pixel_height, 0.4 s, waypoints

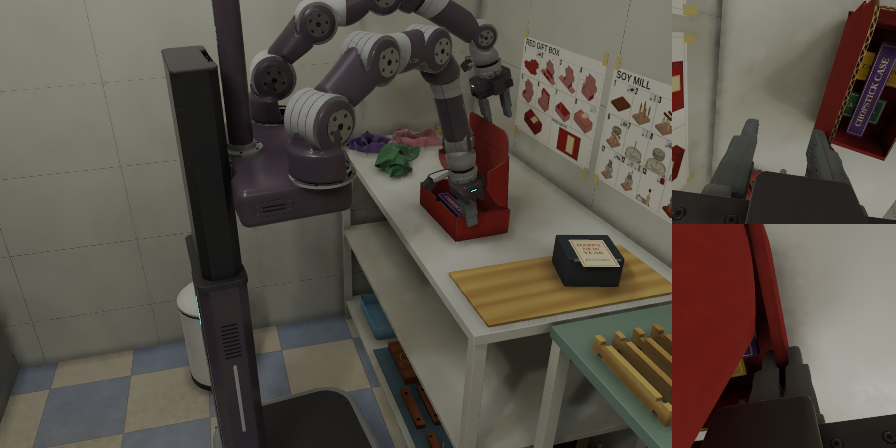R 321 709 1343, 21 98 5, 27 -1 -96, 9. L 409 488 1500, 29 95 9, -92 30 -26, 46. Base. Camera 768, -2 47 88, 100 3 0

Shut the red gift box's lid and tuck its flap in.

R469219058500500500497 L473124264498500507501 B500500500
